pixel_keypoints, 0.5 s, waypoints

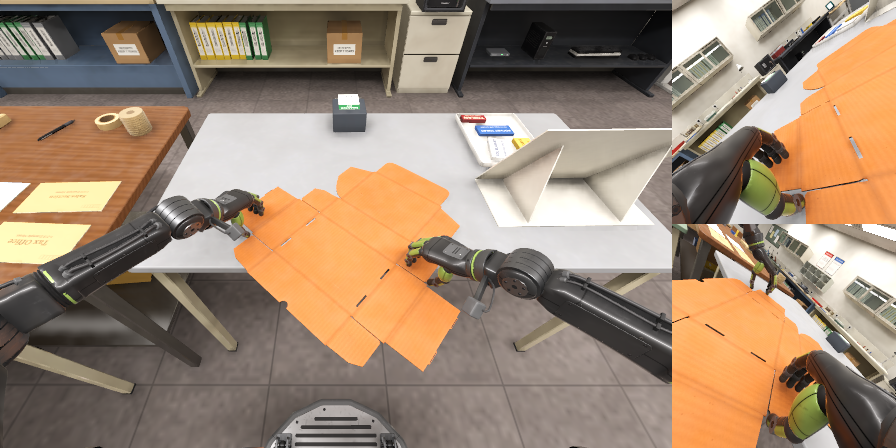R 196 108 647, -16 48 86, -66 -70 27, 46, tips 15 16 124, 21 77 125, 4 76 125, -12 77 122, -28 79 109. L -217 -8 735, 10 45 89, -39 84 -38, 52, tips 18 -10 125, 21 -76 125, 4 -76 125, -12 -77 122, -28 -79 109. Base. Head 0 50. Camera 1364, 0 -64 -77

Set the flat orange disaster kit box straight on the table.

R609538497593583499574555496t500501500i500499500r500501500l500501500 L397463506411512508422482503t496491499i500500500m500500500r500500500l500499500 E501500
